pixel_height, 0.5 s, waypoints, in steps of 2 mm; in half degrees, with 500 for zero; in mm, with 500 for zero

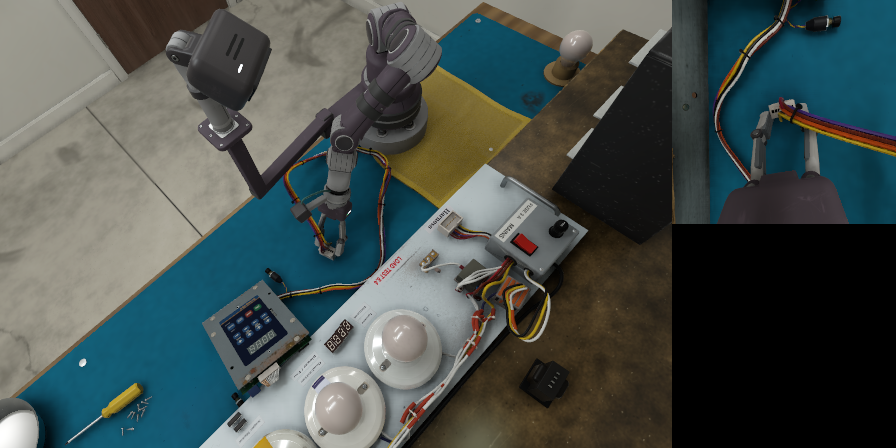R -92 684 306, -22 90 -38, -87 0 49, 32. Camera 1575, -10 89 45, 99 12 0

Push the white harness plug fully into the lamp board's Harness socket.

R333237442531500483488
